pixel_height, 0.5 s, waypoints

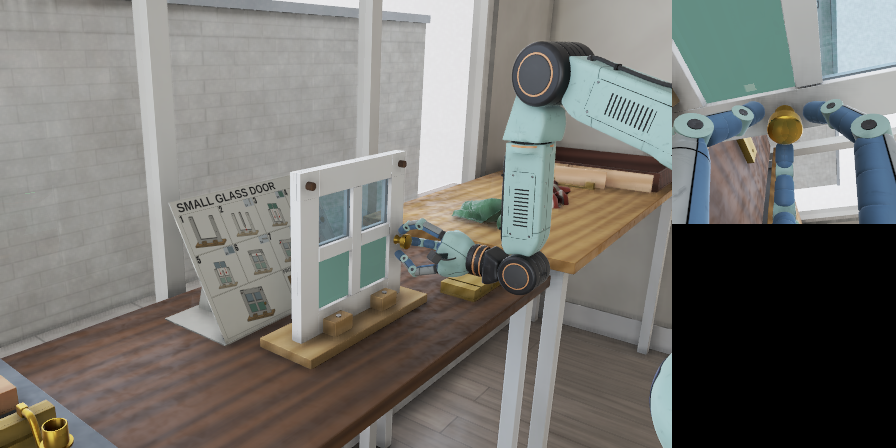R 151 380 1170, -77 0 64, 43 -75 51, 39, tips 0 -28 147, 24 14 147, -23 14 146. Base. Camera 525, 0 28 96, 100 -1 0

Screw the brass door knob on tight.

R406241145591500424501t500500500i500500500m500500500 B500500500
